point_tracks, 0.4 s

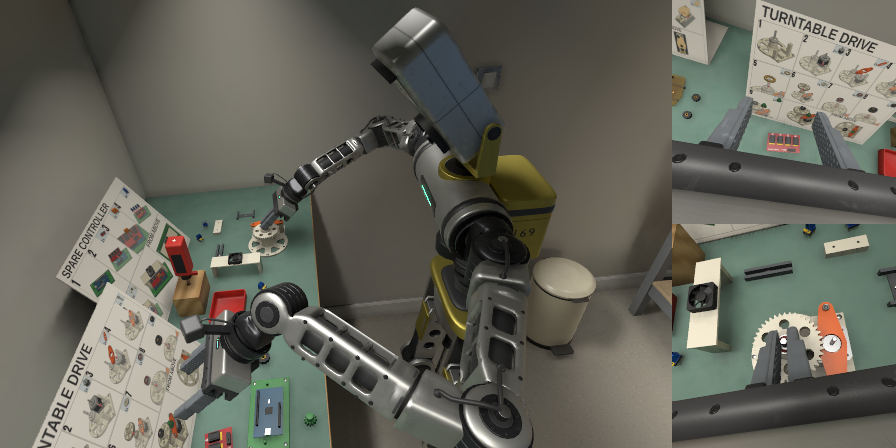R -223 0 1353, -66 66 36, -18 -60 78, 8. L -221 244 643, -70 63 33, -17 -60 78, 66. Base. Camera 902, -6 -79 -61
0: (287.6, 196.7, 1.311)
1: (264.2, 225.6, 1.342)
2: (263.8, 220.2, 1.365)
10: (237.3, 343.1, 0.604)
11: (189.2, 362.2, 0.677)
12: (183.5, 413.8, 0.609)
base: (0.000, 0.000, 0.000)

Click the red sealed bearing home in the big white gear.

0: (287.7, 199.5, 1.317)
1: (264.6, 228.4, 1.348)
2: (264.2, 222.8, 1.371)
10: (236.9, 343.1, 0.604)
11: (188.9, 362.2, 0.677)
12: (183.2, 413.8, 0.610)
